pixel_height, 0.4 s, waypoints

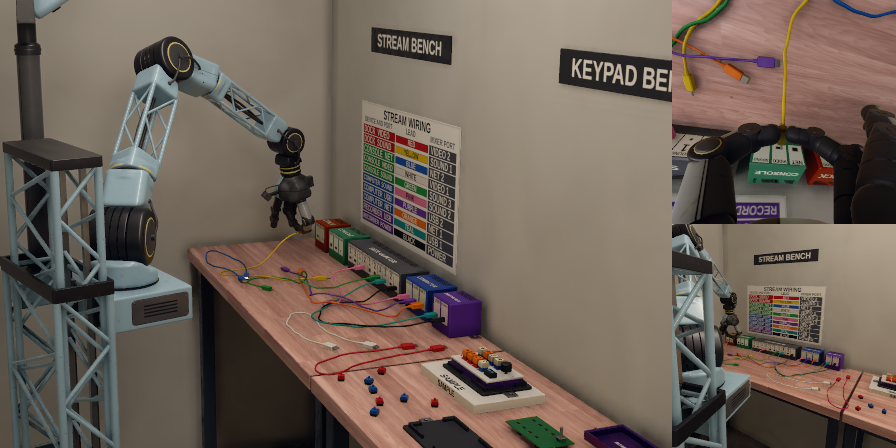R -100 710 2975, 14 98 16, -52 -7 85, 4, tips 0 -16 159, 30 106 170, 0 11 161, -30 106 171. Base. Camera 818, 0 23 97, 100 -1 0

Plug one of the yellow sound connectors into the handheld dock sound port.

R296230088494508497496t500513491i500497502m500480486r500496502 B500500500
